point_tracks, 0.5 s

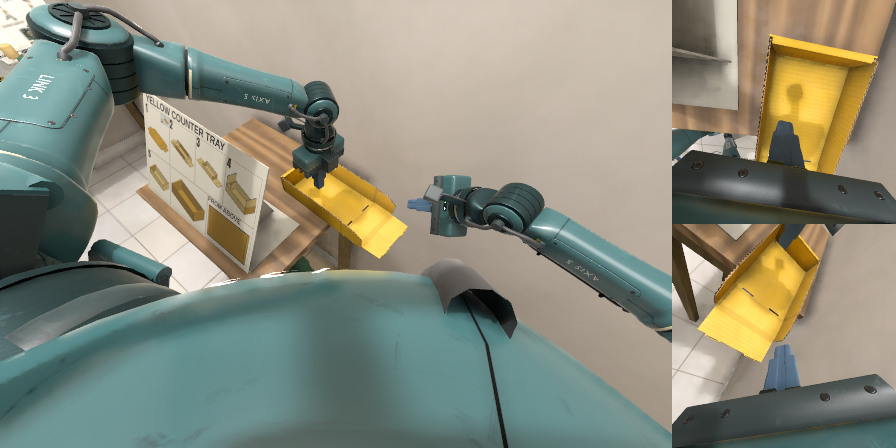R 173 -43 571, -42 -10 90, 3 -99 -10, 0. L -42 -102 636, -5 52 85, 71 -58 40, 0. Base. Head 22 56. Camera 553, 0 -56 -83
0: (460.1, 205.6, 0.463)
1: (413.2, 207.8, 0.572)
2: (413.8, 198.8, 0.570)
10: (318.0, 143.3, 0.534)
11: (321.0, 179.5, 0.640)
12: (315.0, 183.7, 0.632)
base: (0.000, 0.000, 0.000)
head: (0.381, 0.979)

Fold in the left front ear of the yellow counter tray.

0: (452.0, 203.3, 0.481)
1: (409.0, 205.4, 0.591)
2: (409.4, 196.6, 0.588)
10: (323.7, 134.3, 0.608)
11: (325.8, 171.0, 0.709)
12: (320.5, 174.4, 0.700)
